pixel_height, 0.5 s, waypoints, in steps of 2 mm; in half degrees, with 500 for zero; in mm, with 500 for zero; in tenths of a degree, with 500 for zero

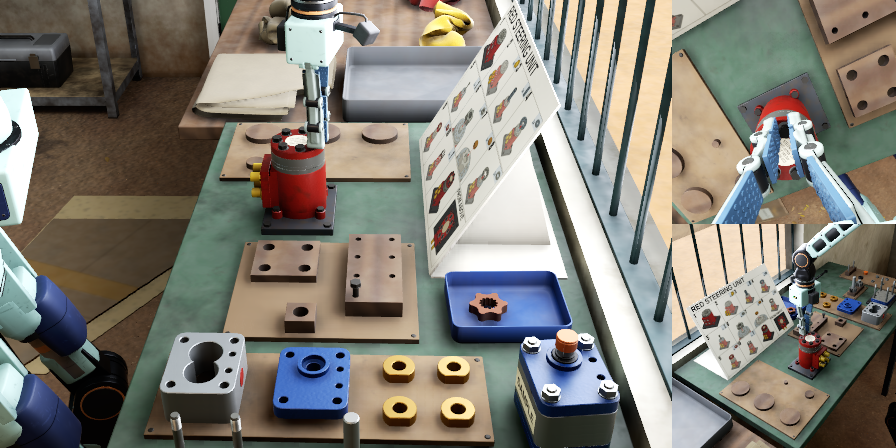R -39 558 1141, -1 100 1, -23 1 -97, 12. Base. Camera 1527, -1 53 85, 100 2 0

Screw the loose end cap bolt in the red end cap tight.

R318131484500462499515 B500500500
